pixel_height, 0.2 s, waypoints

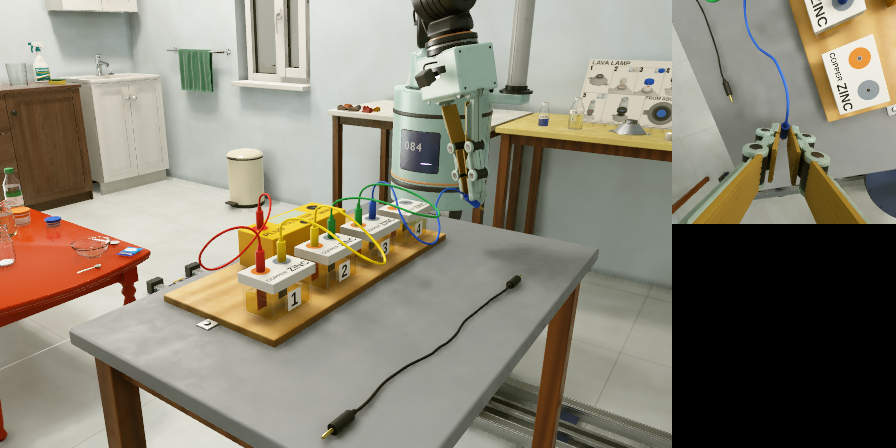R 246 267 988, 18 97 -16, -42 22 88, 11. Camera 388, 0 32 95, 100 0 0

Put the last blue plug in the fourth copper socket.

R456177135491493517489
